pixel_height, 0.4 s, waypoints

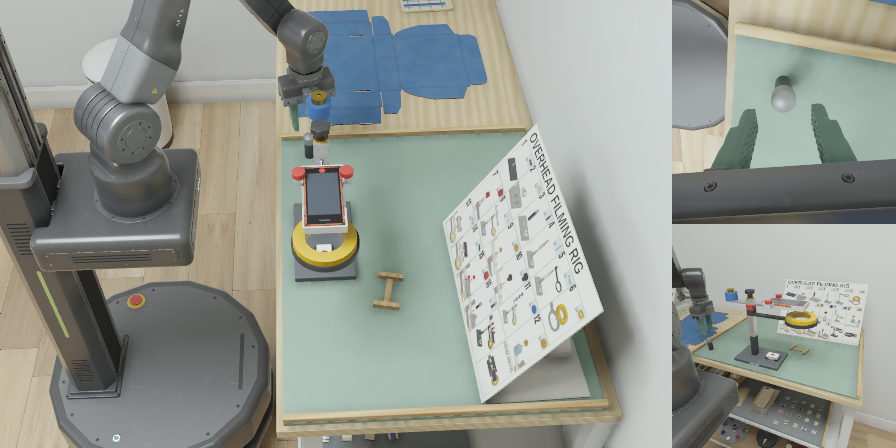R -67 1175 1328, 0 100 0, 95 0 30, 46. Base. Camera 1285, -1 75 66, 100 1 0

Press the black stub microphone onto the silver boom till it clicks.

R308138058499500501500 B500500500
